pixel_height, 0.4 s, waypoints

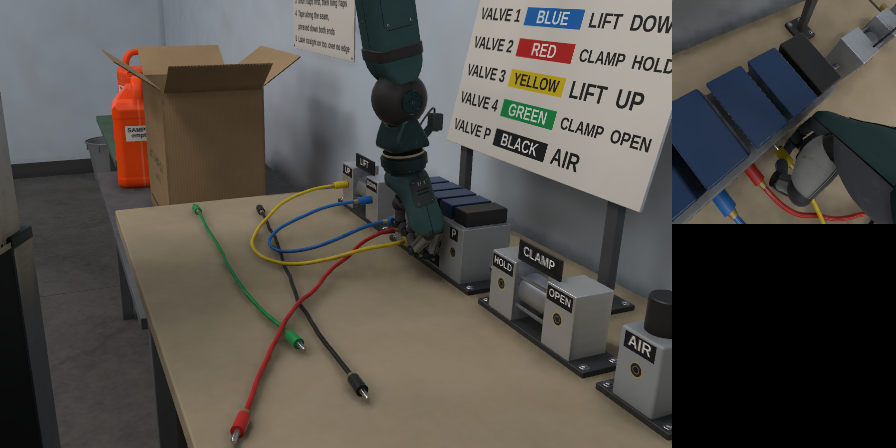R 110 371 1006, -22 80 56, 49 58 -65, 1, tips 18 35 106, 19 57 106, 6 45 63. Base. Camera 406, 0 32 95, 100 -1 0

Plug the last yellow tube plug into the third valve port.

R412242036500501501499t505516492i503486492m500500500 B500500500
